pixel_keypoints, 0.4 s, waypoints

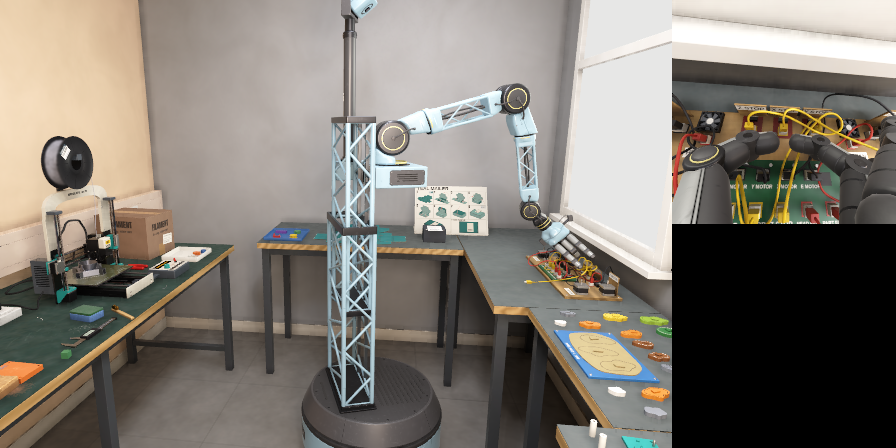R 1009 135 1931, 70 71 0, -15 15 -98, 11, tips 0 -18 158, 30 123 159, 0 16 160, -30 122 159. Base. Camera 635, 0 -98 -21

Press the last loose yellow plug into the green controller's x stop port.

R704489497721521500726522493t500497500i500502498m500502500r500502499 B500500500
